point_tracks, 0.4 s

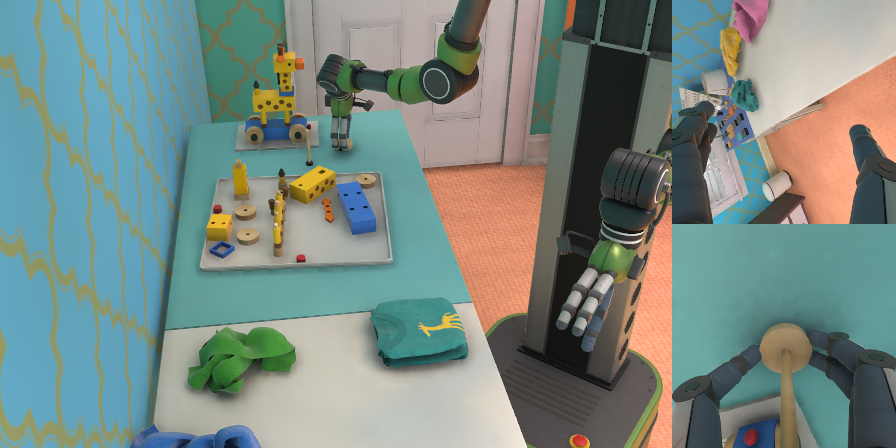R 20 -225 2122, 3 83 55, -23 55 -81, 42, tips 0 -29 145, 12 30 146, -12 29 146. L 356 158 1139, -43 90 -11, 43 31 85, 126, tips 0 75 145, 12 -74 147, -12 -74 147. Base. Camera 1029, -4 -83 -56
0: (341.2, 99.2, 2.055)
1: (344.9, 134.7, 2.147)
2: (339.8, 145.2, 2.097)
3: (0.000, -0.029, 0.145)
4: (0.012, 0.030, 0.146)
5: (-0.012, 0.029, 0.146)
10: (612.1, 257.4, 1.152)
11: (587.8, 340.9, 1.201)
12: (571.0, 321.4, 1.077)
13: (0.000, 0.075, 0.145)
14: (0.012, -0.074, 0.147)
15: (-0.012, -0.074, 0.147)
base: (0.000, 0.000, 0.000)

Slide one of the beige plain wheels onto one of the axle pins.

0: (340.9, 94.1, 2.047)
1: (345.1, 129.1, 2.143)
2: (339.2, 141.3, 2.085)
3: (0.000, -0.035, 0.145)
4: (0.012, 0.036, 0.146)
5: (-0.012, 0.035, 0.146)
10: (612.1, 257.1, 1.152)
11: (587.7, 340.6, 1.201)
12: (571.0, 321.1, 1.077)
